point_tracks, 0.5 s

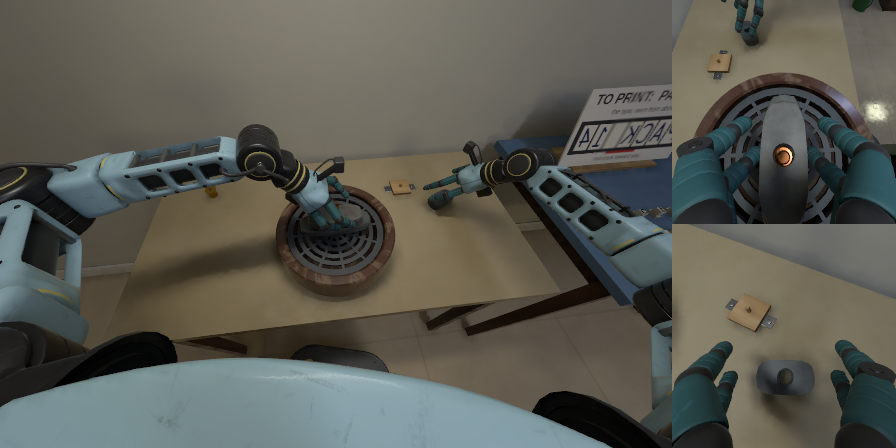R 326 -119 671, -33 1 94, 83 -46 30, 107, tips 18 -61 131, 19 61 131, -19 61 131, -19 -61 131. L 11 -29 511, 60 38 70, 12 82 -55, 68, tips 19 43 131, 19 -41 131, -19 -32 131, -19 31 131. Base. Head 7 56. Camera 564, 0 -56 -83
0: (482.0, 174.7, 0.558)
1: (428.9, 192.3, 0.652)
2: (458.0, 175.0, 0.690)
3: (0.018, -0.061, 0.131)
4: (0.019, 0.061, 0.131)
5: (-0.019, 0.061, 0.131)
6: (-0.019, -0.061, 0.131)
10: (302.8, 183.9, 0.427)
11: (342.4, 226.4, 0.487)
12: (337.2, 195.9, 0.535)
13: (0.019, 0.043, 0.131)
14: (0.019, -0.041, 0.131)
15: (-0.019, -0.032, 0.131)
16: (-0.019, 0.031, 0.131)
base: (0.000, 0.000, 0.000)
head: (0.123, 0.978)

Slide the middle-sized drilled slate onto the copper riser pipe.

0: (481.7, 174.5, 0.558)
1: (428.7, 192.2, 0.652)
2: (457.8, 174.9, 0.690)
4: (0.019, 0.062, 0.131)
10: (302.5, 184.3, 0.428)
11: (342.2, 227.5, 0.487)
12: (336.8, 195.7, 0.538)
13: (0.019, 0.044, 0.131)
14: (0.019, -0.044, 0.131)
15: (-0.019, -0.037, 0.131)
16: (-0.019, 0.038, 0.132)
head: (0.124, 0.978)
